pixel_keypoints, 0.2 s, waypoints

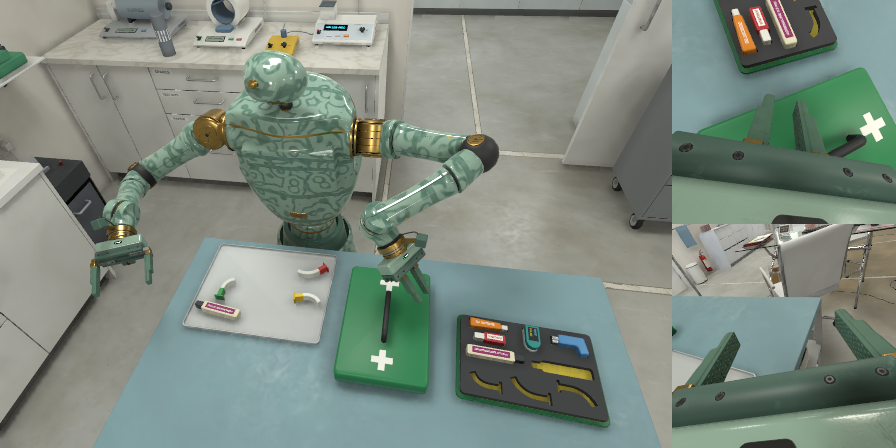R -514 146 963, 27 82 -50, -96 22 -16, 110. L 206 167 966, 53 83 17, -69 54 -48, 23. Base. Camera 931, -4 -70 -72

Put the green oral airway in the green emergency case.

R287525499315578499259599500 L534528523547599519561586514 B500499500
